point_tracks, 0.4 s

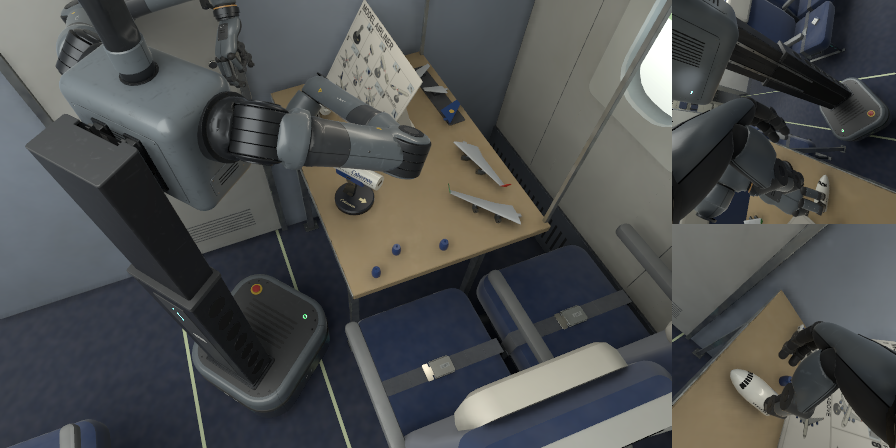R -67 -273 1368, 35 43 83, -34 -77 54, 58, tips 17 10 124, 27 84 125, 6 84 125, -13 40 67. L -245 -405 1230, 44 50 75, 32 -86 39, 56, tips 17 -11 124, 27 -83 125, 6 -83 124, -13 -40 67. Base. Camera 1939, -6 -55 -84
0: (295.5, 105.2, 1.268)
1: (316.7, 139.9, 1.347)
2: (308.5, 122.6, 1.389)
3: (0.017, 0.010, 0.124)
4: (0.027, 0.084, 0.125)
5: (0.006, 0.084, 0.125)
6: (-0.013, 0.040, 0.067)
10: (214.6, 35.4, 1.141)
11: (248.7, 61.1, 1.245)
12: (237.5, 82.0, 1.215)
13: (0.017, -0.011, 0.124)
14: (0.027, -0.083, 0.125)
15: (0.006, -0.083, 0.124)
16: (-0.013, -0.040, 0.067)
base: (0.000, 0.000, 0.000)

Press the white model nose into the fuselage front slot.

0: (299.6, 112.9, 1.288)
1: (320.2, 146.7, 1.367)
2: (312.0, 129.3, 1.409)
3: (0.017, 0.009, 0.124)
10: (214.6, 35.3, 1.141)
11: (248.7, 61.1, 1.245)
12: (237.4, 82.0, 1.216)
14: (0.027, -0.084, 0.124)
16: (-0.013, -0.040, 0.066)
